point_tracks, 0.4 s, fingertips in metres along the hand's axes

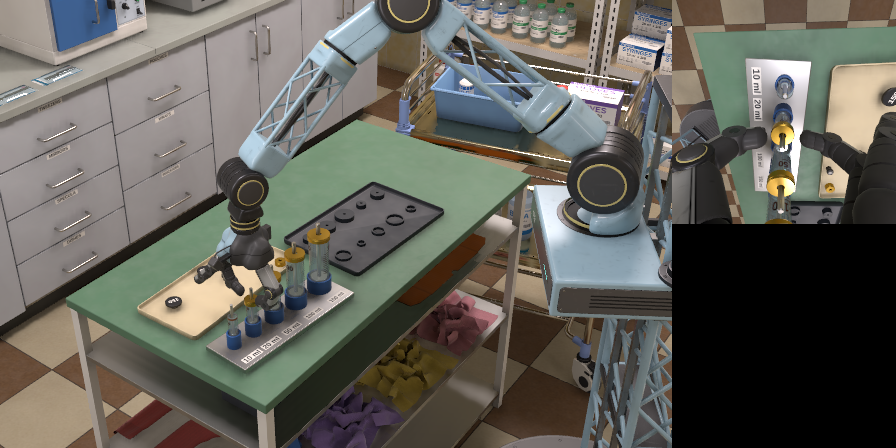R -180 155 1987, 0 84 54, -75 -35 56, 39, tips 0 -33 158, 30 122 159, 0 30 160, -30 124 158. Camera 1300, 0 -85 -53
0: (246.0, 249.7, 1.923)
1: (259.1, 302.8, 1.970)
2: (239.2, 291.8, 2.003)
3 thumb: (0.000, -0.033, 0.158)
4 index: (0.030, 0.122, 0.159)
5 middle: (0.000, 0.030, 0.160)
6 ring: (-0.030, 0.124, 0.158)

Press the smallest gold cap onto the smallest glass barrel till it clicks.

0: (245.7, 245.6, 1.917)
1: (258.0, 298.7, 1.966)
2: (239.7, 288.3, 1.997)
3 thumb: (0.000, -0.030, 0.158)
4 index: (0.030, 0.124, 0.158)
5 middle: (0.000, 0.028, 0.160)
6 ring: (-0.030, 0.125, 0.157)
